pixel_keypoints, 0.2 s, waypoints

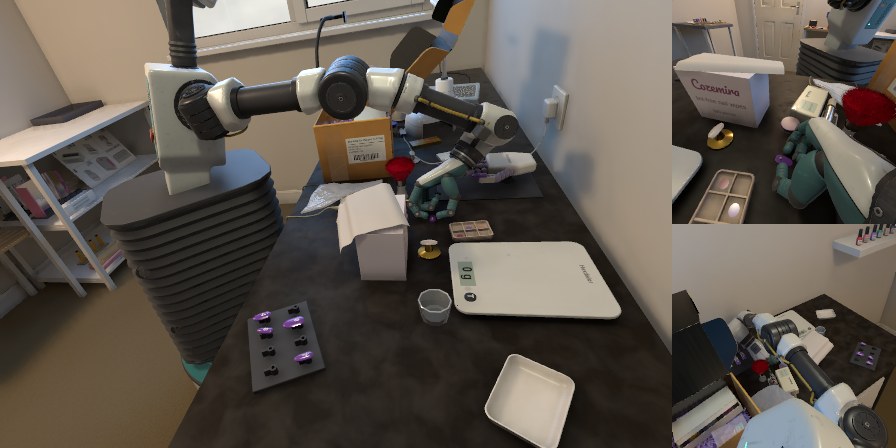R 208 -7 767, -2 100 4, -96 -3 29, 6, tips 17 32 107, 18 62 107, 7 44 74, -10 40 66, -22 39 60. Base. Camera 1195, -16 -82 -55

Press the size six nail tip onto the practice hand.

R596411501599494502590493500t500505500i500496501m500500500r500500500l500500500 B500500500
